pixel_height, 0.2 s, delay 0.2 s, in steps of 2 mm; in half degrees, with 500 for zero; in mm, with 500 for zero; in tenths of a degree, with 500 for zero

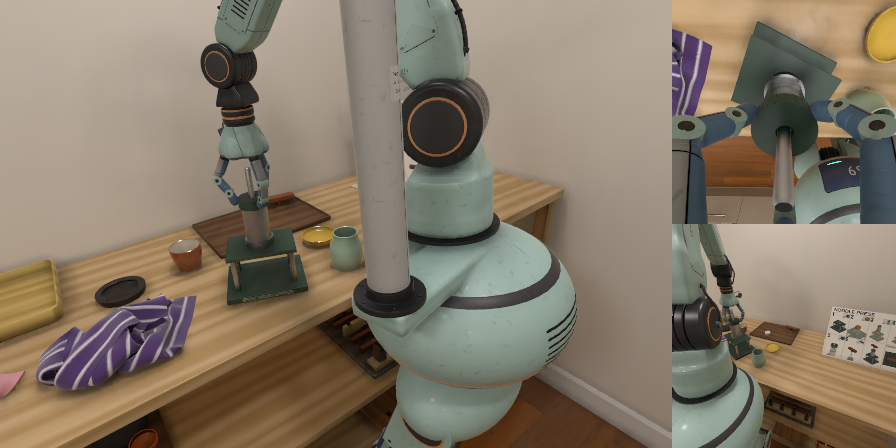R -191 293 749, 0 100 0, 99 0 12, 53, tips 0 -35 146, 32 16 146, -28 18 146. Base. Camera 1300, -3 44 90, 100 7 0

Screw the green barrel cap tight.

R251195505500502500487t500499500i500500500m499500500 B500500500
